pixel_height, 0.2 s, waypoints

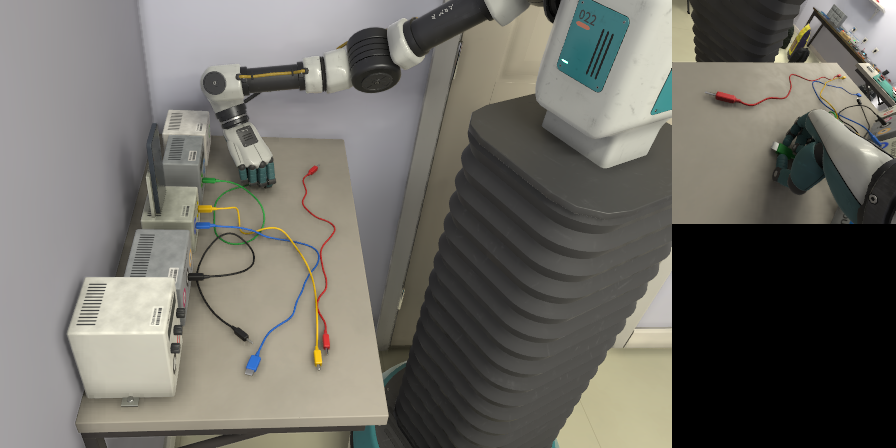R -96 788 1039, 7 100 6, 59 0 -80, 5, tips 17 32 107, 18 60 109, 7 43 75, -10 41 66, -22 39 60. Base. Camera 786, 6 65 76, 100 -9 0

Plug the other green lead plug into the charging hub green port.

R263182000500501500495t501505496i501494496m500500495r500500496l501500497 B500500500
